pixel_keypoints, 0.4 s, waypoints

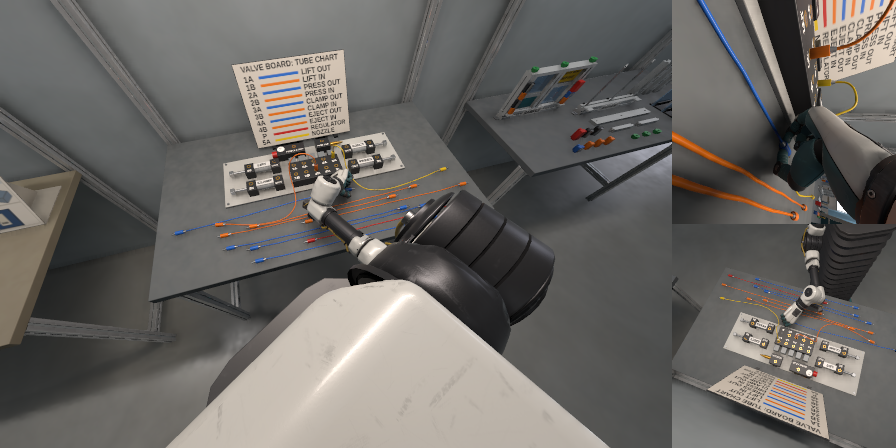R 50 -131 873, 60 27 75, -23 -84 48, 3, tips 18 34 106, 18 59 107, 6 44 67, -10 41 59, -22 40 54. Base. Head -45 60. Camera 695, 0 -50 -87

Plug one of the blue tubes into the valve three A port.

R493419459513442467512438460t501509496i502491496m500500499r500501498l500501499 B500499500
